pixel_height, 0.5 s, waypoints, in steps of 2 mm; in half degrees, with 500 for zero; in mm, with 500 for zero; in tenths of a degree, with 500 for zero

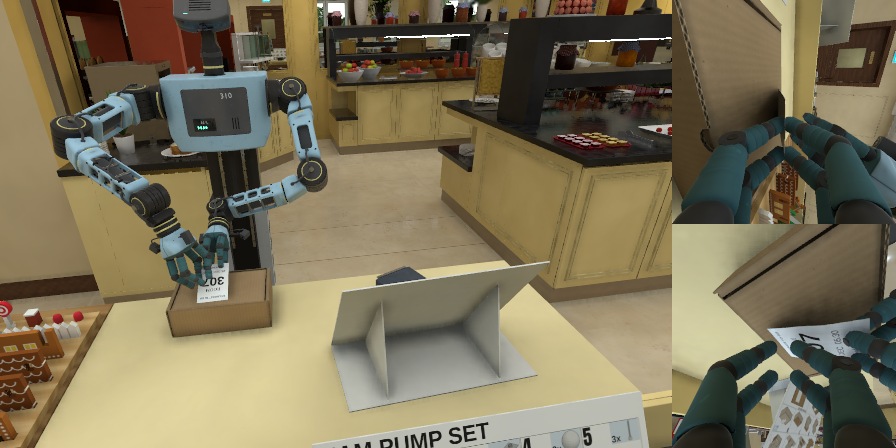R -354 549 841, 41 90 -15, 35 0 94, 13, tips 18 -15 131, 19 14 131, -19 14 131, -19 -15 131. L -341 563 922, 12 31 -94, 4 -95 -31, 0, tips 19 6 129, 19 -4 130, -19 -5 130, -19 5 131. Base. Camera 1491, -1 44 90, 100 3 0

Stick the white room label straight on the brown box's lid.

R209280466500500500501t500500500i500500500m500500500r500500500 L214269455526500503500t500481489i500529479m500530478r500469477 B500500500
